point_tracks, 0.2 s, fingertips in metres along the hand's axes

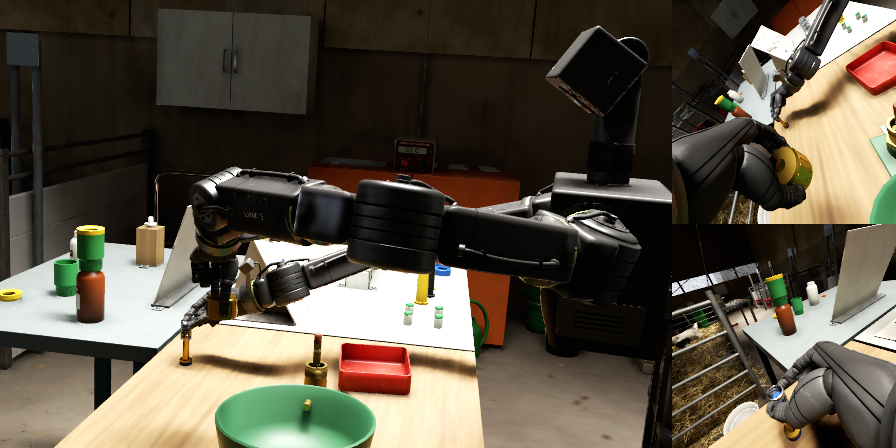R -276 184 1416, -75 57 -32, -50 -18 84, 9, tips 13 24 104, 13 52 105, 6 38 53, -9 36 47, -18 35 43. L -169 119 1122, -6 98 19, 24 20 -95, 39, tips 13 -14 105, 20 -66 105, 5 -66 105, -8 -36 47, -18 -35 43. Base. Camera 1339, 6 -98 -18
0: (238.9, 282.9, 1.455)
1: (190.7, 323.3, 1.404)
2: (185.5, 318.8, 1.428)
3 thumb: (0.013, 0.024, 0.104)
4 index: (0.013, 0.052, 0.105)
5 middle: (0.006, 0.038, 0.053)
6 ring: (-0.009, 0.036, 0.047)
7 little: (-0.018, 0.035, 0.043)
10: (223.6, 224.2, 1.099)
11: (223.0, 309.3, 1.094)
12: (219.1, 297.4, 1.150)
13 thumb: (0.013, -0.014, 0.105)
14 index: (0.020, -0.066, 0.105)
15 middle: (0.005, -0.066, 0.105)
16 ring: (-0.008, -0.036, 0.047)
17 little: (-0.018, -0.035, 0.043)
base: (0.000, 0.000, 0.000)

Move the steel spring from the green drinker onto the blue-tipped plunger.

0: (238.7, 295.9, 1.460)
1: (189.8, 335.9, 1.412)
2: (186.2, 332.6, 1.429)
3 thumb: (0.014, 0.038, 0.100)
4 index: (0.015, 0.039, 0.101)
5 middle: (0.005, 0.038, 0.053)
10: (223.8, 223.8, 1.099)
11: (222.7, 307.4, 1.101)
12: (219.8, 298.5, 1.143)
13 thumb: (0.014, -0.033, 0.101)
14 index: (0.019, -0.057, 0.104)
15 middle: (0.006, -0.056, 0.103)
16 ring: (-0.008, -0.035, 0.047)
